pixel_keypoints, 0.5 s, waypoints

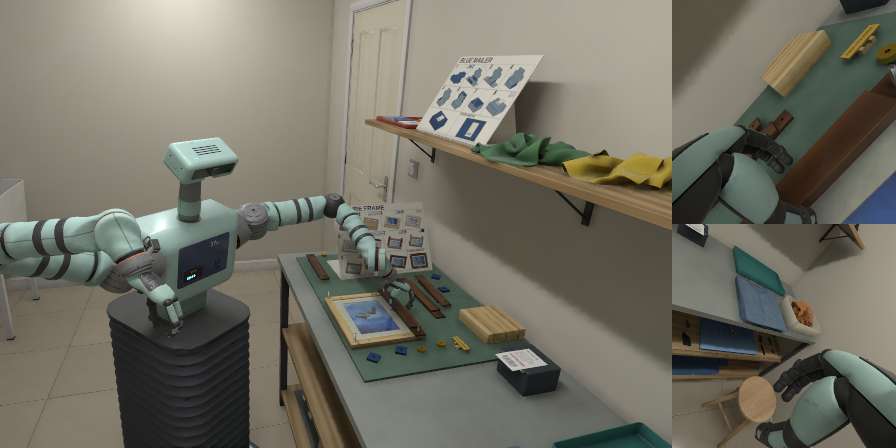R -329 198 853, -5 94 33, 85 21 -48, 33, tips 13 17 105, 20 62 105, 6 62 105. L 222 283 1532, -5 94 33, -96 5 -29, 46, tips 13 -9 104, 20 -67 105, 6 -68 105. Base. Camera 1635, 5 -94 -33

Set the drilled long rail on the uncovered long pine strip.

R324567500321647498337658501t500500499m500500500 L576546527564595526581592526t500500500i500498500m500500500 B500500500
